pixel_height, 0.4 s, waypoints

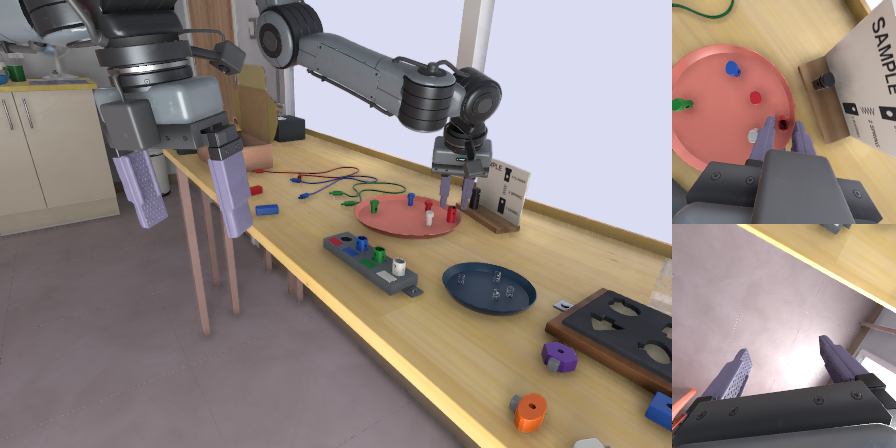R -136 148 350, 11 99 5, 93 -8 -36, 94. L 229 260 706, 9 94 32, 96 0 -27, 27. Base. Camera 312, 1 41 91, 100 -1 0

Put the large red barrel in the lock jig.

R192215164 L452206035500503500483 B500500500
